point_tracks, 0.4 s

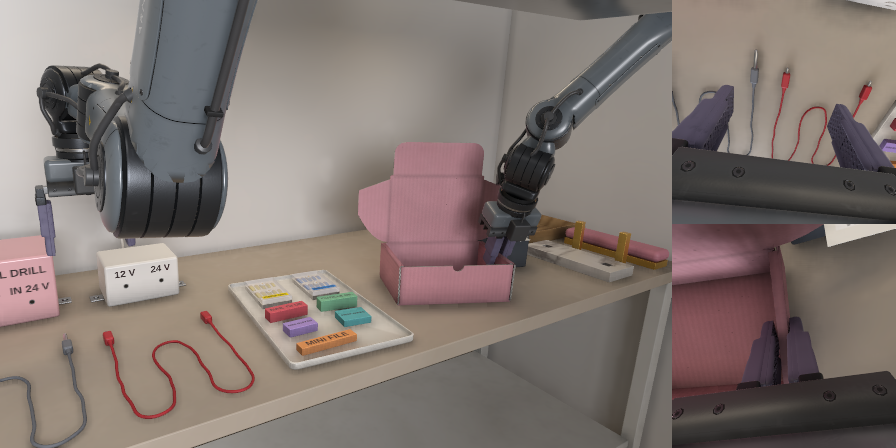R 315 67 1003, -10 80 59, 98 -3 20, 13. L -357 24 737, -3 96 27, 86 -11 50, 94. Base. Camera 380, 3 -97 -26
0: (512.4, 207.5, 0.932)
1: (486.1, 257.3, 1.000)
2: (501.4, 256.7, 1.006)
10: (81.7, 157.5, 0.706)
11: (131.9, 234.8, 0.766)
12: (45.8, 244.9, 0.709)
base: (0.000, 0.000, 0.000)

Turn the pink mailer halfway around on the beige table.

0: (512.5, 207.6, 0.931)
1: (483.0, 257.6, 0.998)
2: (504.4, 256.7, 1.007)
10: (81.6, 157.6, 0.705)
11: (131.8, 234.9, 0.765)
12: (45.6, 245.0, 0.709)
